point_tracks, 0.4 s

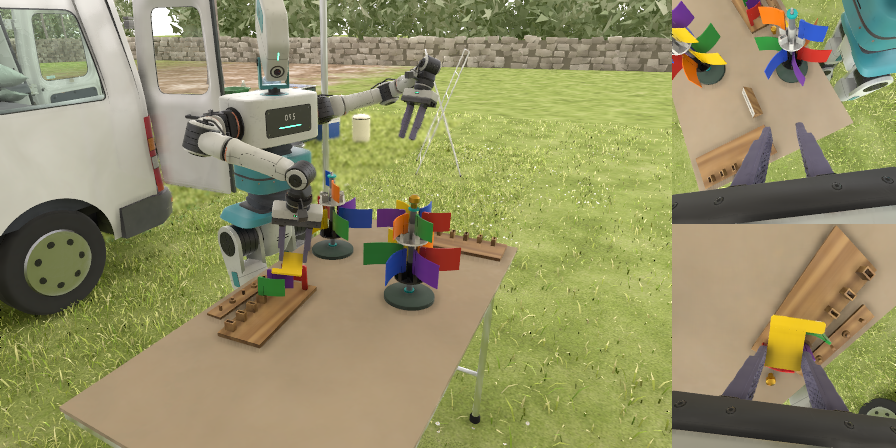R -119 90 1344, -12 82 57, -99 -9 -8, 54. L 259 -322 1754, -31 95 8, -68 -28 68, 38. Base. Camera 1527, -1 -93 -38
0: (295.6, 219.9, 1.276)
1: (305.5, 256.3, 1.348)
2: (279.0, 254.0, 1.341)
10: (416.9, 102.5, 1.744)
11: (400.2, 133.2, 1.774)
12: (412.6, 135.7, 1.735)
base: (0.000, 0.000, 0.000)

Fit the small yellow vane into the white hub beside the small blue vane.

0: (290.5, 207.2, 1.303)
1: (304.6, 235.9, 1.392)
2: (282.5, 239.3, 1.383)
